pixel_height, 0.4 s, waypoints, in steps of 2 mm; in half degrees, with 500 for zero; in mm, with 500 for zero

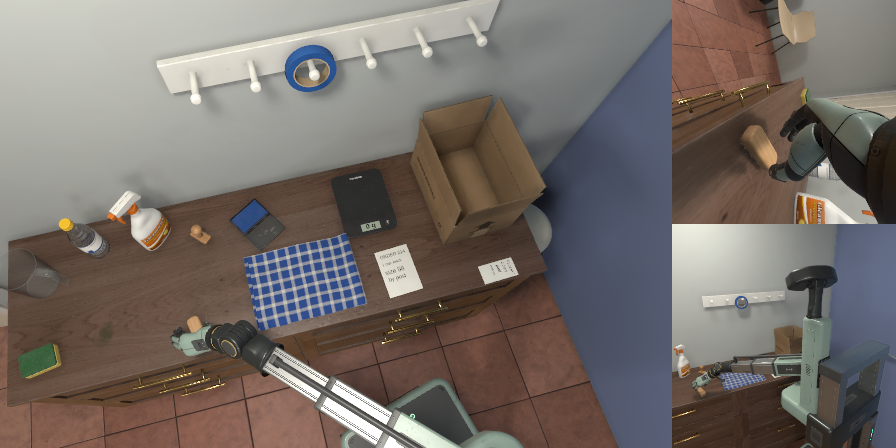R -387 1331 223, -32 77 55, -86 0 -50, 48, tips 15 15 124, 21 78 125, 4 79 125, -12 79 121. Camera 2218, 0 93 38, 100 0 0

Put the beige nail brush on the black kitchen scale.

R198331423500500500501t500500500i500500500r500500500
